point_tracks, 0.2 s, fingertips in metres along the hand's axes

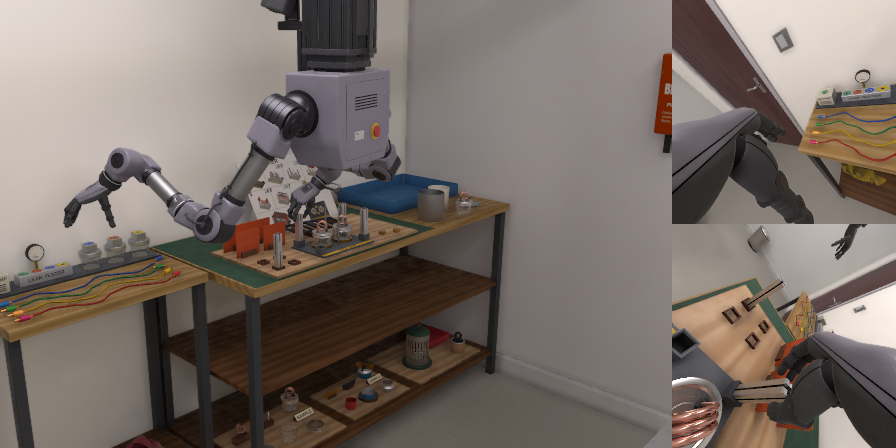R -143 -29 2799, -29 80 53, -72 19 -67, 38, tips 15 20 125, 23 74 125, 5 73 125, -11 40 66, -27 38 59. L -707 -5 2069, -9 93 36, 100 8 4, 96, tips 15 12 123, 26 -105 124, 5 -106 125, -16 -106 122, -40 -102 103. Base. Camera 897, 0 -96 -28
0: (306.5, 190.5, 2.735)
1: (304.0, 214.4, 2.819)
2: (292.7, 217.0, 2.779)
3 thumb: (0.015, 0.020, 0.125)
4 index: (0.023, 0.074, 0.125)
5 middle: (0.005, 0.073, 0.125)
6 ring: (-0.011, 0.040, 0.066)
7 little: (-0.027, 0.038, 0.059)
10: (89.2, 182.0, 2.026)
11: (111.0, 222.9, 2.072)
12: (70.5, 219.8, 2.067)
13 thumb: (0.015, 0.012, 0.123)
14 index: (0.026, -0.105, 0.124)
15 middle: (0.005, -0.106, 0.125)
16 ring: (-0.016, -0.106, 0.122)
17 little: (-0.040, -0.102, 0.103)
base: (0.000, 0.000, 0.000)

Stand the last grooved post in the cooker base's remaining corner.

0: (306.4, 184.0, 2.726)
1: (304.0, 208.1, 2.810)
2: (292.4, 210.8, 2.770)
3 thumb: (0.015, 0.019, 0.125)
4 index: (0.023, 0.075, 0.125)
5 middle: (0.005, 0.074, 0.125)
6 ring: (-0.011, 0.041, 0.066)
